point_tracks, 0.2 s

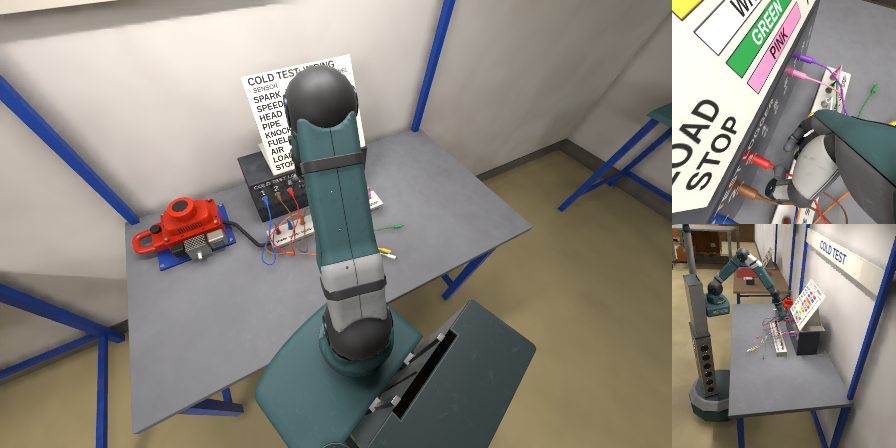R -138 -127 935, -66 32 68, 74 9 67, 14, tips 17 27 106, 17 67 108, 7 45 69. Base. Head -46 54. Camera 850, 0 -59 -80
0: (316.6, 171.4, 0.853)
1: (291.6, 185.9, 0.924)
2: (299.6, 187.7, 0.946)
3: (0.017, 0.027, 0.106)
4: (0.017, 0.067, 0.108)
5: (0.007, 0.045, 0.069)
base: (0.000, 0.000, 0.000)
head: (-0.795, 0.936)

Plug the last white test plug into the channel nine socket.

0: (322.4, 162.3, 0.834)
1: (297.8, 183.0, 0.899)
2: (305.6, 184.0, 0.922)
3: (0.017, 0.027, 0.107)
5: (0.007, 0.044, 0.073)
head: (-0.794, 0.936)
